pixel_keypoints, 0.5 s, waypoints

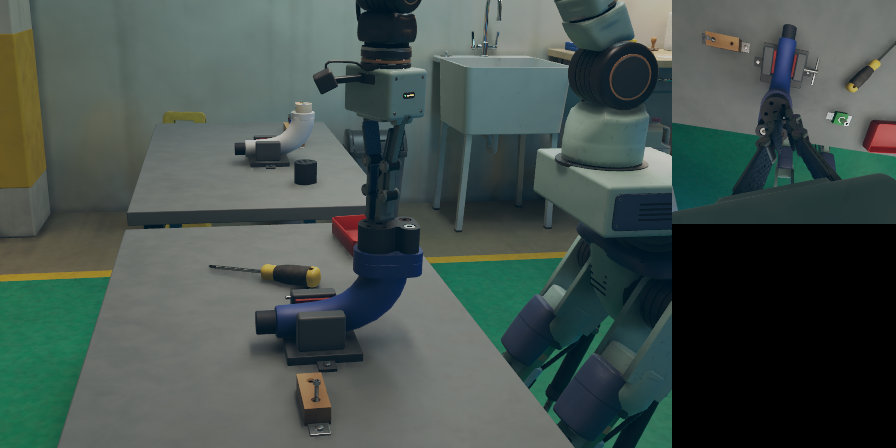R 58 -25 1019, -2 95 31, -57 -27 78, 8. Base. Camera 476, 2 -95 -30

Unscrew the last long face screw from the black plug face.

R546338500537476496549467503 B500500500
